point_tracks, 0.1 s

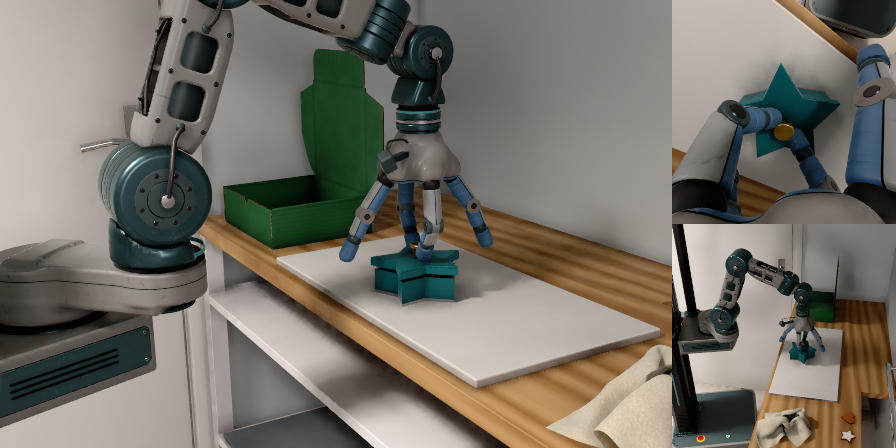R 114 29 1160, 3 96 26, -27 -24 93, 14, tips 0 -17 157, 102 0 154, 0 17 157, -99 0 155. Base. Camera 410, -3 -97 -26
0: (417.5, 158.2, 1.129)
1: (422.4, 247.7, 1.144)
2: (413.4, 241.0, 1.176)
3: (0.000, -0.017, 0.157)
4: (0.102, 0.000, 0.154)
5: (0.000, 0.017, 0.157)
6: (-0.099, 0.000, 0.155)
base: (0.000, 0.000, 0.000)

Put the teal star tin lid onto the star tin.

0: (417.0, 161.1, 1.130)
1: (420.1, 248.9, 1.152)
2: (414.7, 245.0, 1.171)
3: (0.000, -0.010, 0.154)
5: (0.000, 0.004, 0.151)
6: (-0.099, 0.000, 0.156)
